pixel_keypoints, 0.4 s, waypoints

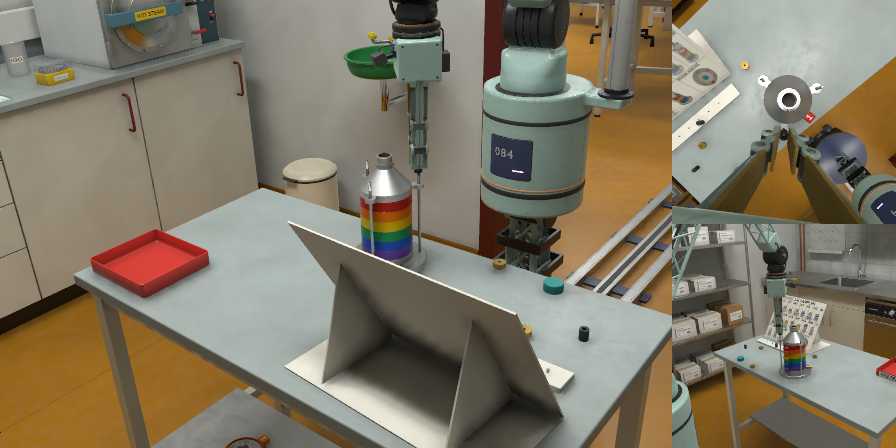R 165 -138 1438, 6 90 44, -1 -44 90, 16. Base. Camera 756, -6 -90 -44

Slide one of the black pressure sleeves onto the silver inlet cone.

R580324506582413508580406503 B500500500
